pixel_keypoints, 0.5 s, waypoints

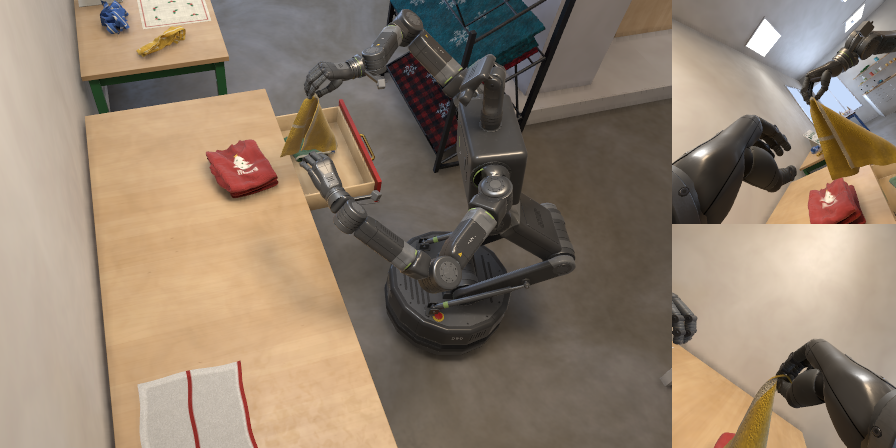R -70 -383 1813, -70 66 28, -55 -24 -80, 0, tips 16 45 122, 20 57 125, 4 55 124, -12 52 122, -27 54 109. L -58 -164 1738, -44 -24 87, 23 90 36, 23, tips 15 -28 125, 21 -66 125, 4 -66 125, -13 -66 122, -28 -68 109. Base. Camera 2383, 6 -62 -78

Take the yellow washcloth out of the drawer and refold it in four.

R506246492477288492472281488t501513494i500489496m500498499r500500500l500500500 L502446527491431526480415518t500505500i500496500m500496500r500496500l500496500
